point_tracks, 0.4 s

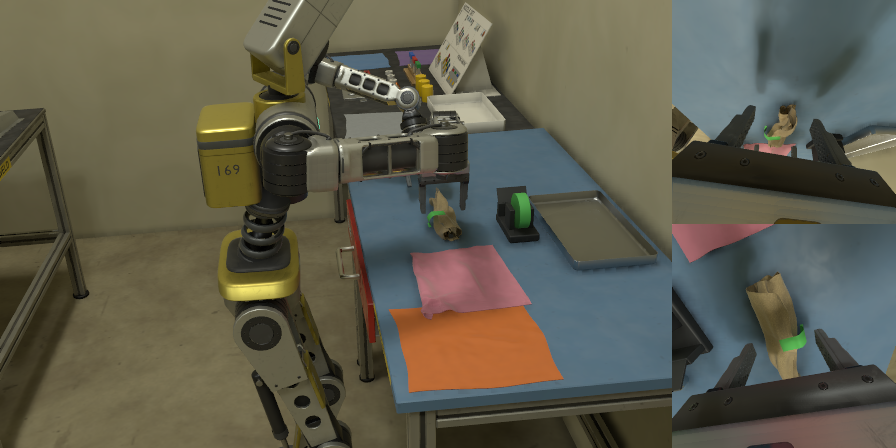R 251 -43 1817, 6 85 53, -100 9 -3, 83. L 228 -115 1960, 21 97 -9, 98 -21 -2, 77. Base. Camera 1713, -6 -90 -44
0: (442.7, 159.4, 1.754)
1: (463.3, 203.0, 1.819)
2: (420.2, 206.7, 1.816)
10: (414.8, 132.3, 1.972)
11: (443.6, 173.8, 1.959)
12: (406.3, 181.8, 1.961)
base: (0.000, 0.000, 0.000)

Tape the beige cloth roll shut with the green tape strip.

0: (441.7, 168.0, 1.777)
1: (462.2, 211.4, 1.840)
2: (419.5, 214.9, 1.836)
